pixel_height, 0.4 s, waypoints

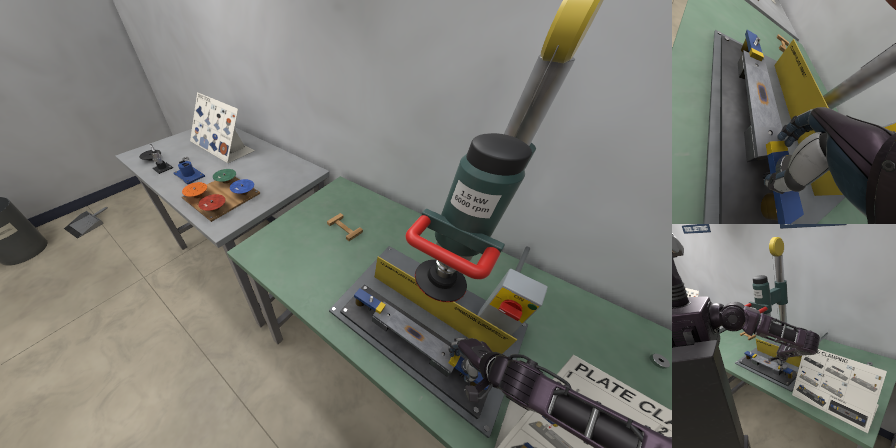R 304 707 241, 0 100 0, -13 0 99, 45, tips 9 8 104, 20 66 105, 5 66 105, -9 34 55, -18 33 50. Base. Camera 790, 0 69 73, 100 0 0

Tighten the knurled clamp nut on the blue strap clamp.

R480363082500500500495t504505500i500500500m500500500r500500500l500500499 B500501501
